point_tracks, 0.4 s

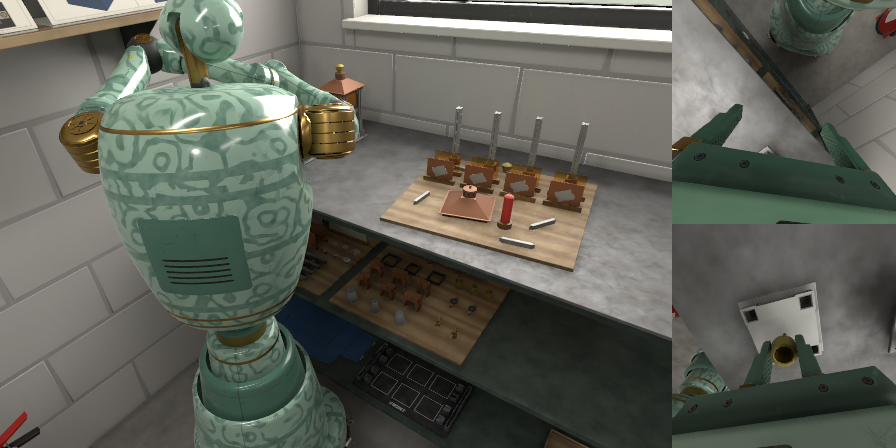R -171 -269 1465, 7 84 53, 62 -45 64, 31. L -173 -178 1232, 7 84 54, -100 5 5, 110. Base. Camera 1497, -6 -84 -54
0: (277.3, 103.5, 1.401)
1: (276.7, 142.6, 1.449)
2: (287.8, 137.3, 1.481)
10: (265.0, 114.9, 1.167)
11: (248.0, 158.9, 1.235)
12: (295.3, 156.2, 1.229)
base: (0.000, 0.000, 0.000)

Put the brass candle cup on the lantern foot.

0: (278.4, 107.5, 1.408)
1: (281.1, 144.6, 1.466)
2: (285.4, 142.5, 1.479)
10: (265.1, 114.9, 1.167)
11: (248.1, 158.9, 1.234)
12: (295.4, 156.3, 1.228)
